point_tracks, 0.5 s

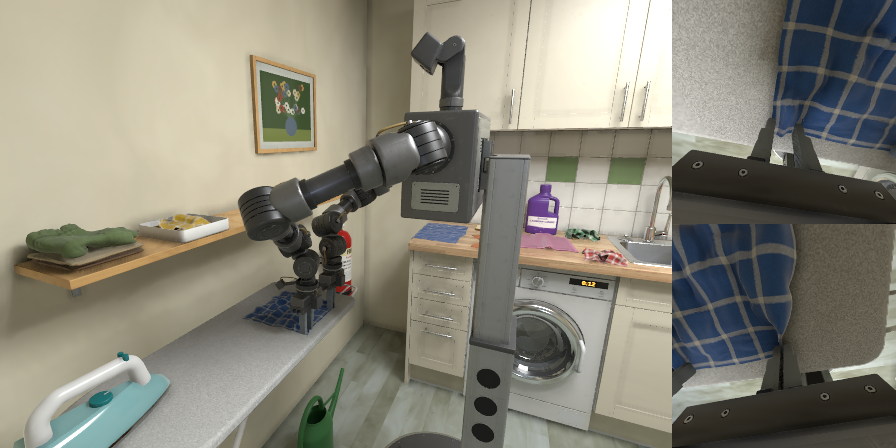R -19 281 1237, -4 98 17, 44 -14 89, 2. L -91 318 1089, -3 97 24, 45 -21 87, 25. Base. Camera 1451, -1 -97 -23
0: (331.0, 270.4, 1.216)
1: (328.2, 304.5, 1.227)
2: (331.1, 302.4, 1.247)
10: (305.7, 290.4, 1.060)
11: (309.1, 323.2, 1.108)
12: (301.6, 329.9, 1.069)
base: (0.000, 0.000, 0.000)

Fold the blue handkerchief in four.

0: (330.9, 270.4, 1.217)
1: (328.3, 304.4, 1.228)
2: (330.9, 302.5, 1.246)
10: (306.1, 290.9, 1.062)
11: (308.8, 324.2, 1.107)
12: (302.7, 329.6, 1.075)
